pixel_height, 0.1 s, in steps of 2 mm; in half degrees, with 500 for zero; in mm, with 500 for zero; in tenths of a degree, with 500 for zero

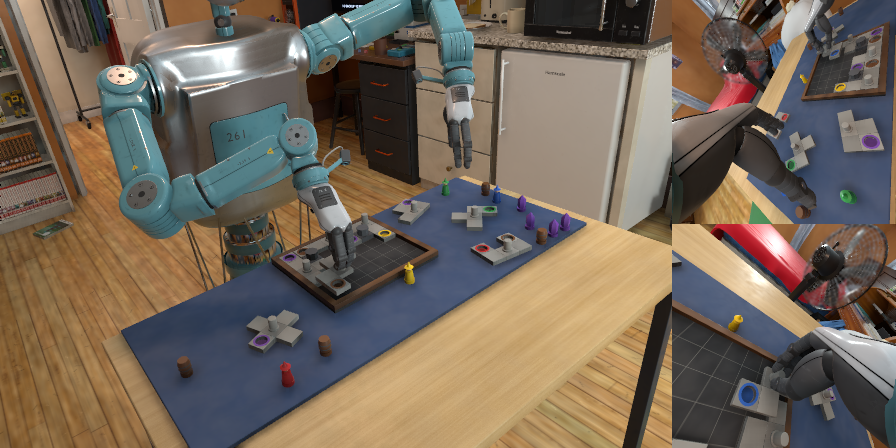R -47 498 786, 0 100 0, 36 0 -93, 6, tips 15 37 124, 24 57 125, 6 57 125. L 216 424 1057, 0 100 0, 3 0 100, 96, tips 15 12 123, 21 -106 124, 4 -106 125. Base. Camera 1341, -5 48 88, 99 11 0

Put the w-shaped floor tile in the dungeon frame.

R338259421499501501494t502509497i499494498m500497498 L456151458t500500500i500500500m500500500
